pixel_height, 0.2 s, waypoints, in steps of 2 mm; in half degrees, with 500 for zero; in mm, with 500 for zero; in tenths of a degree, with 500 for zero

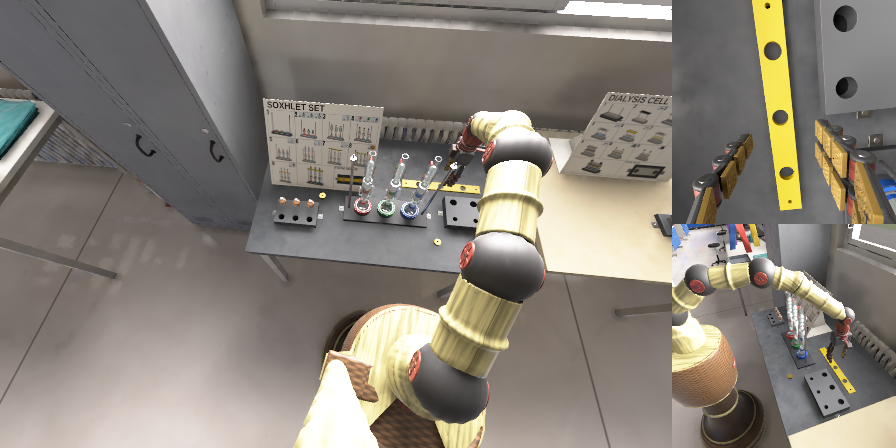R 472 913 642, -1 100 -1, -17 -1 -99, 70. Base. Camera 1737, 0 91 41, 100 0 0

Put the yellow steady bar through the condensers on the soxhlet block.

R444179392501493499500 B501500500
